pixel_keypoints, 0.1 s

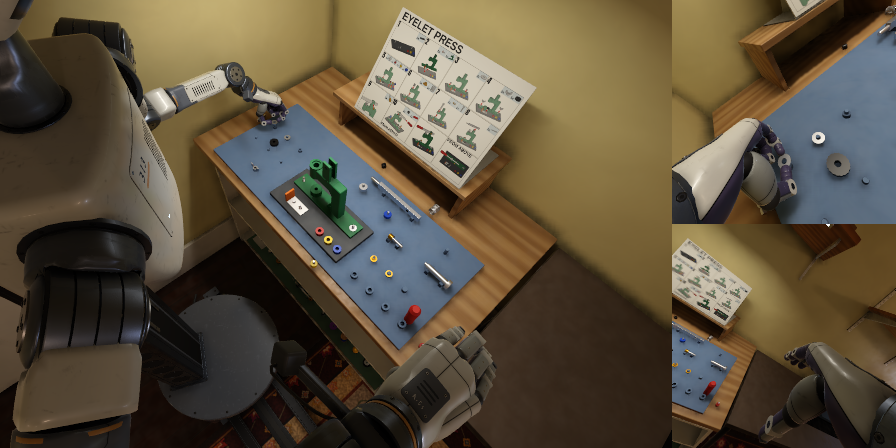R 112 177 458, 23 31 92, 77 -64 3, 96, tips 15 -12 123, 21 106 124, 4 106 125, -13 107 122, -28 104 102. L -211 -347 1281, 5 67 74, -89 37 -27, 7, tips 17 -30 106, 18 -61 107, 7 -44 70, -9 -40 63, -21 -39 57. Base. Camera 961, 5 -52 -86

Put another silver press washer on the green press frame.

R589721499t500500500i500500500m500500500r500500500l500500500 L435299457439350461444348459t500498499i501504498m500500498r500500497l500500497 B500500500
